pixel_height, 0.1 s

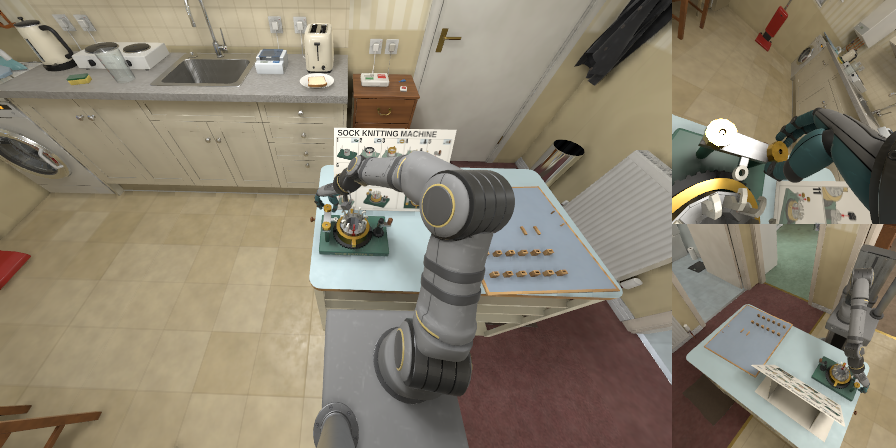R -28 576 483, 2 100 0, -89 2 45, 31, tips 12 17 105, 20 61 105, 5 61 106. Base. Camera 698, 0 81 58, 100 0 0

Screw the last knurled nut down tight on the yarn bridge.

R327206125499427503501t500500500i500500500m500500500 B500500500
